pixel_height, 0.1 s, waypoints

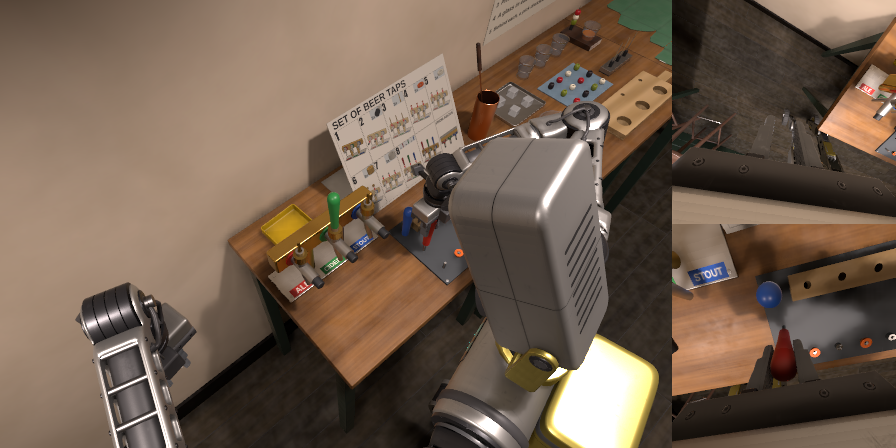R 207 946 636, 0 100 0, 76 0 65, 26. L -266 699 215, 0 100 0, 59 0 81, 26. Base. Camera 1052, -2 82 57, 100 3 0

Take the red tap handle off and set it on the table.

R428227103500501500474 L173368354500500500500 B500500500
